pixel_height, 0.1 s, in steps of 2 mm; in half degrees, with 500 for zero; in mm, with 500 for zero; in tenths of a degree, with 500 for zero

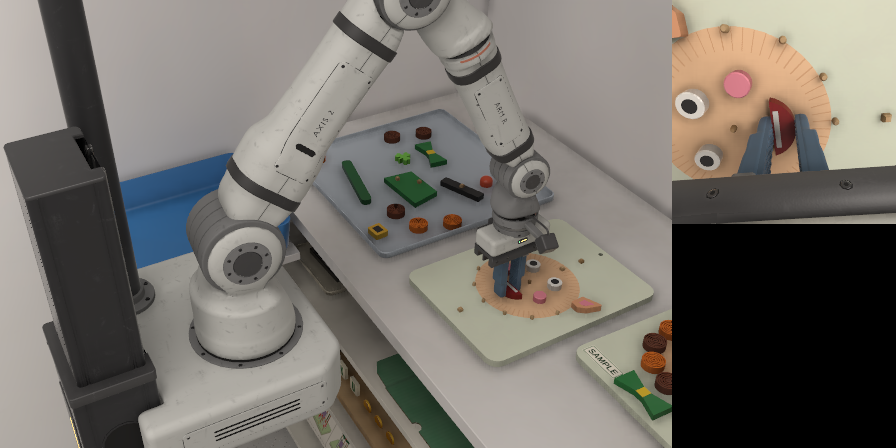R 251 939 1129, 0 100 0, -88 0 -48, 19. Base. Camera 1808, -2 58 81, 100 3 0

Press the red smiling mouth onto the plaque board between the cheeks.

R506290428500500500481 B500500500
